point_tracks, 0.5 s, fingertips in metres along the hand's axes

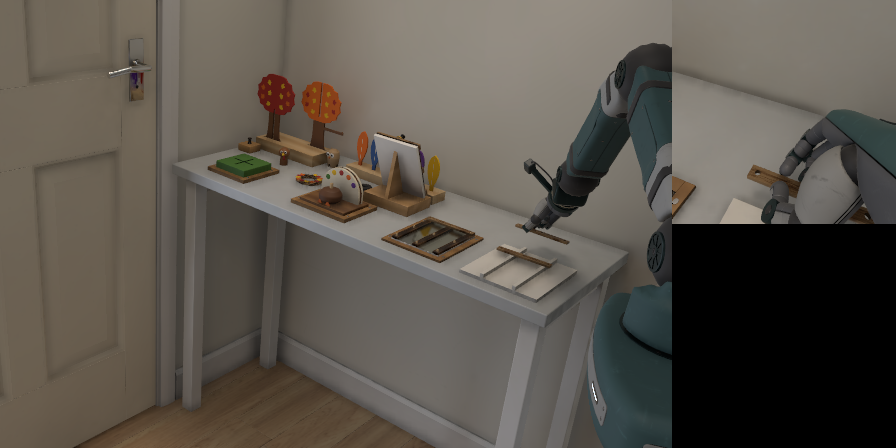R 413 15 1692, -51 64 57, 65 -15 75, 2, tips 18 34 106, 18 58 108, 7 44 68. Base. Camera 681, 9 -92 -39
0: (566.4, 192.7, 1.624)
1: (525.7, 230.6, 1.684)
2: (530.6, 229.0, 1.701)
3 thumb: (0.018, 0.034, 0.106)
4 index: (0.018, 0.058, 0.108)
5 middle: (0.007, 0.044, 0.068)
base: (0.000, 0.000, 0.000)

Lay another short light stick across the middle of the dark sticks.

0: (566.3, 192.8, 1.624)
1: (525.9, 230.7, 1.685)
2: (530.3, 229.2, 1.700)
3 thumb: (0.018, 0.036, 0.104)
4 index: (0.019, 0.055, 0.107)
base: (0.039, 0.000, 0.007)
